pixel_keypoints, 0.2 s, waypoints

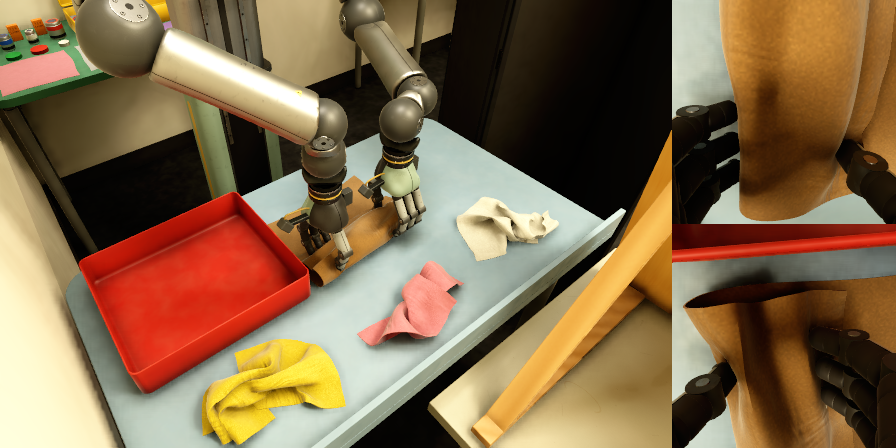R -17 53 917, 1 72 70, -60 -55 58, 53, tips 0 -41 145, 23 25 147, 0 29 147, -23 33 147. L 120 -19 982, 2 70 71, -60 -56 57, 63, tips 0 45 144, 23 -38 146, 0 -36 147, -23 -34 146. Base. Camera 714, -2 -71 -70

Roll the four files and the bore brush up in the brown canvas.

R489473502500553506482527497t500506500i500498499m500496500r500495500 L558422506544474501565500510t500487500i500508499m500506499r500505499 B500500500
